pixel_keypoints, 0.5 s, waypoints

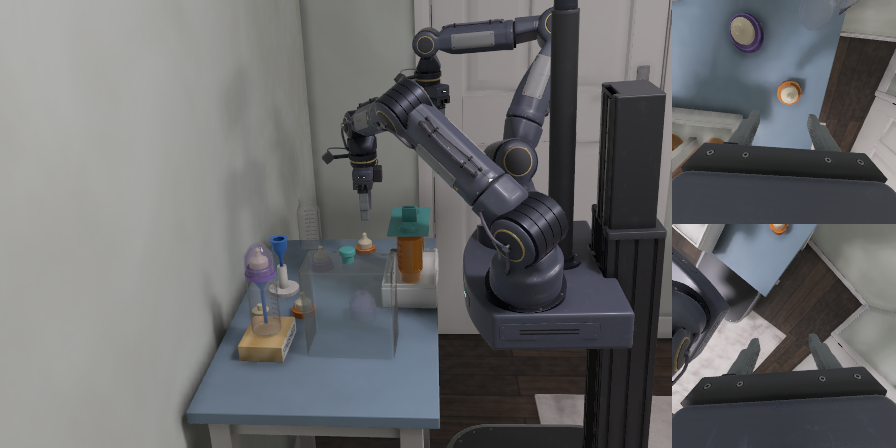R 243 -249 1857, 7 92 38, -61 -26 75, 70. L 77 -36 1787, 8 92 37, 12 -38 92, 68. Base. Camera 1571, -7 -92 -38

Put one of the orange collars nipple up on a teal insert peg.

R590290500 L524432517528488517526508518 B500500500
